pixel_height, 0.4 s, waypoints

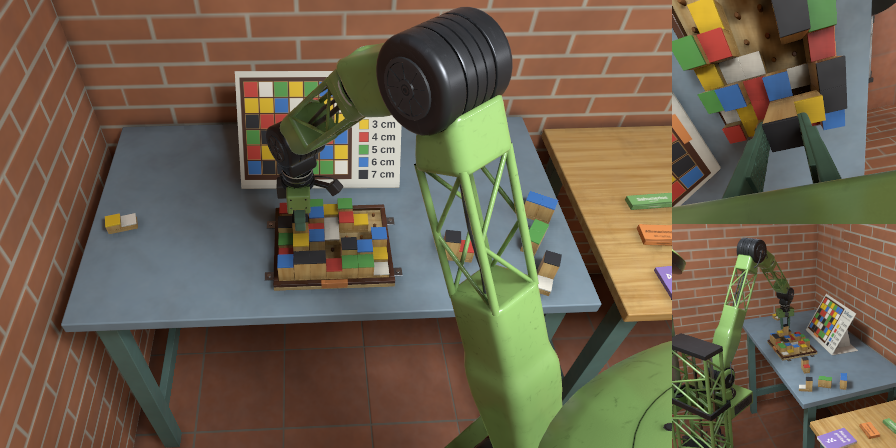R -74 956 852, 0 100 0, 5 0 -100, 35. Base. Camera 1074, 0 75 66, 100 -1 0

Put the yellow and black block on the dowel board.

R301224107500500500465 B500500500
